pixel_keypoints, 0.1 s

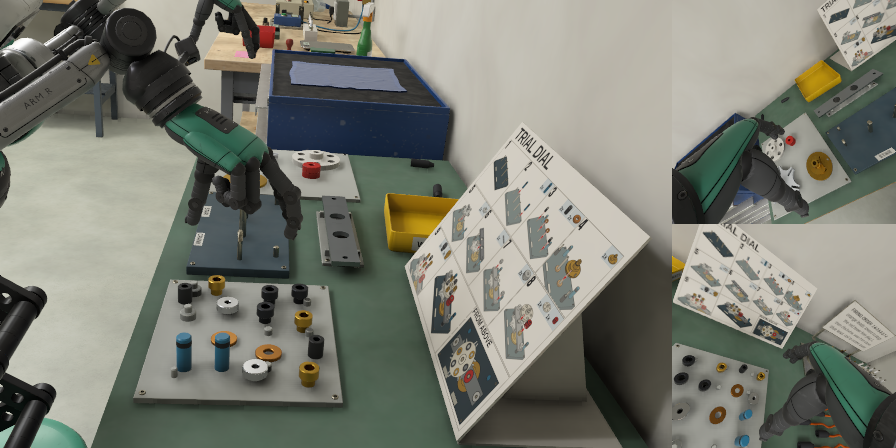R -106 -5 761, 1 91 41, 97 8 -21, 96, tips 15 -12 123, 24 105 124, 6 106 125, -10 40 67, -21 39 60. L -219 -334 1295, -9 91 40, -99 -4 -11, 96, tips 15 12 123, 23 -106 124, 6 -106 125, -10 -40 67, -21 -39 60. Base. Camera 505, 9 -91 -40

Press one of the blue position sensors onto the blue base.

R395351502348493499444518502t500500500m499500500r500500500l500500501 L386144500t500500500i500500500m500500500r500500500l500500500 B500500500
